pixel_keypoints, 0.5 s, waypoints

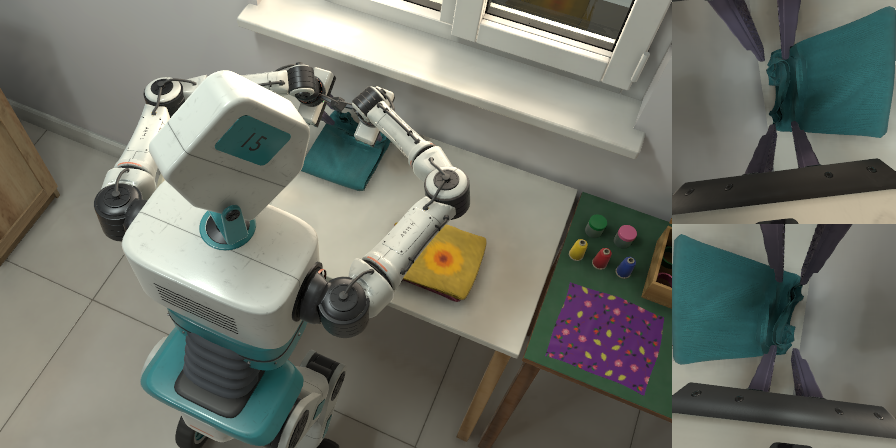R 111 -237 1868, 15 10 98, 40 -92 3, 28. L -11 -282 1898, 26 14 96, -35 94 -4, 28. Base. Camera 1541, -1 -52 -85

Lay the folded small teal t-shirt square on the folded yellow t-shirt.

R525361464525400463532374467 L471330465478372465485347469 B500500500
